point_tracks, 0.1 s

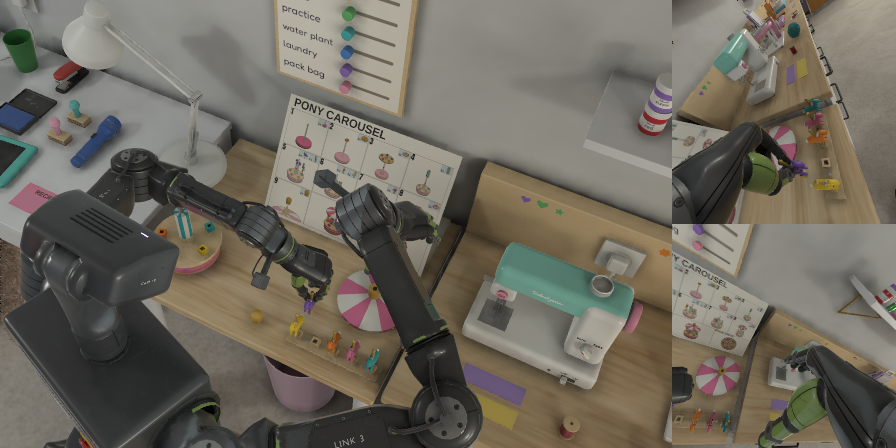R 98 41 1208, -3 62 78, 72 -53 45, 96, tips 15 -12 123, 21 106 124, 4 106 125, -13 107 122, -28 104 102. L -49 148 1462, -3 62 78, -100 -8 2, 0, tips 15 -38 124, 16 -55 126, 6 -44 66, -10 -41 59, -21 -41 53. Base. Camera 1329, 3 -62 -78
0: (400.5, 201.5, 1.114)
1: (369.1, 266.5, 1.182)
2: (416.4, 229.2, 1.234)
3: (0.015, -0.012, 0.123)
4: (0.021, 0.106, 0.124)
5: (0.004, 0.106, 0.125)
6: (-0.013, 0.107, 0.122)
7: (-0.028, 0.104, 0.102)
10: (311.6, 261.2, 1.368)
11: (306.2, 294.9, 1.462)
12: (316.0, 295.8, 1.461)
13: (0.015, -0.038, 0.124)
14: (0.016, -0.055, 0.126)
15: (0.006, -0.044, 0.066)
16: (-0.010, -0.041, 0.059)
17: (-0.021, -0.041, 0.053)
base: (0.000, 0.000, 0.000)

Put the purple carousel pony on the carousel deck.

0: (400.0, 201.0, 1.115)
1: (368.8, 266.1, 1.183)
2: (416.0, 228.8, 1.234)
10: (294.5, 237.4, 1.390)
11: (290.4, 271.5, 1.485)
12: (299.7, 273.4, 1.482)
13: (0.016, -0.044, 0.122)
14: (0.017, -0.049, 0.124)
